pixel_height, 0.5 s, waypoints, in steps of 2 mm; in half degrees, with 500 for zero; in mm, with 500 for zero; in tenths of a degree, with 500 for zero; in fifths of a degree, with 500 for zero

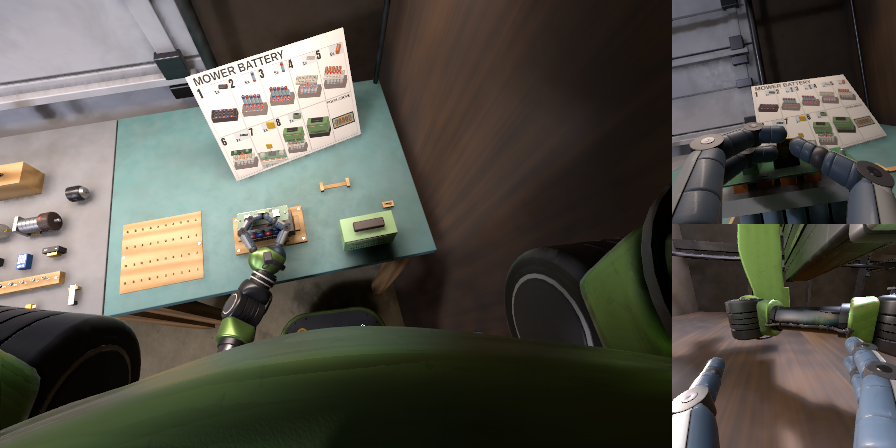R 229 519 -59, 3 -99 -13, 9 13 -99, 126, tips 0 -75 146, 12 74 147, -12 74 147. L -186 691 305, -17 -28 94, 93 26 24, 6, tips 0 14 129, 12 -6 129, -12 -12 131. Base. Head -7 68. Camera 1677, 0 93 37, 100 0 0

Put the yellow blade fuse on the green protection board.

R487388579t500500500i500500500m500500500 L260213492503502500494t500498499i500500500m500505498 B500500500 E500500
